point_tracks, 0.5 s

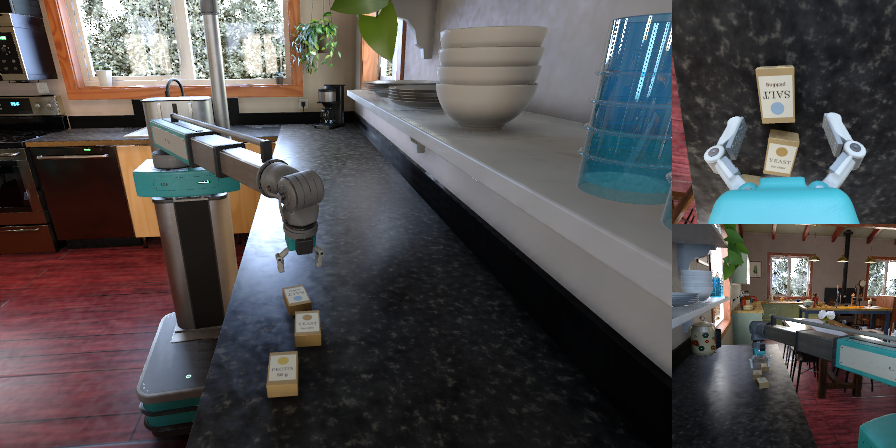R -79 95 856, -7 82 58, 95 -12 29, 70. Camera 1418, -1 -93 -38
0: (299.6, 221.7, 0.787)
1: (278.4, 270.0, 0.843)
2: (318.7, 263.5, 0.869)

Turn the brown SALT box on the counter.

0: (300.4, 233.6, 0.795)
1: (279.2, 280.2, 0.852)
2: (319.1, 273.5, 0.878)
